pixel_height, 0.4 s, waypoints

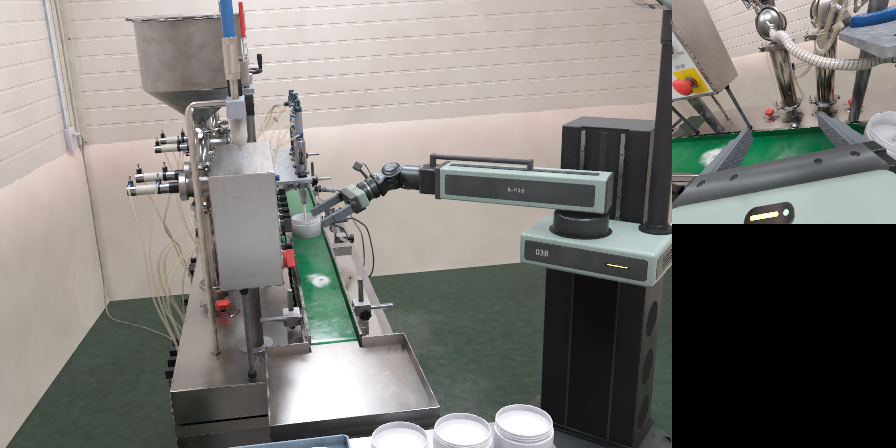R -79 610 2009, -88 38 -28, -30 0 96, 110. Camera 824, -2 30 95, 100 5 0

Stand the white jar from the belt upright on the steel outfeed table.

R325209204502511495500
